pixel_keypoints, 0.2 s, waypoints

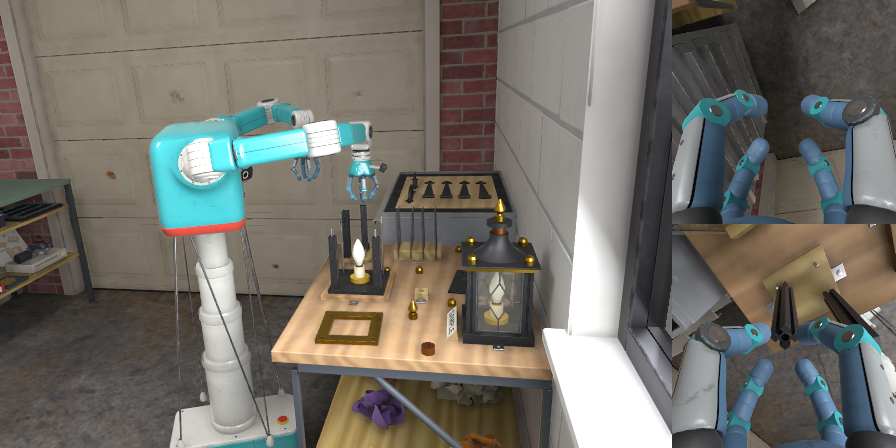R 89 -88 1754, 6 95 30, -100 8 -4, 32, tips 0 -23 123, 22 0 123, 0 22 123, -22 0 123. L -109 -178 2007, 6 95 30, -94 15 -29, 41, tips 0 27 123, 26 0 123, 0 -27 123, -27 0 123. Base. Camera 645, -6 -95 -30

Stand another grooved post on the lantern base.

R524413503533465503520467503t500500500i500500500m500500500r500500500 L468381500t500500500i500500500m500500500r500500500 B500500500
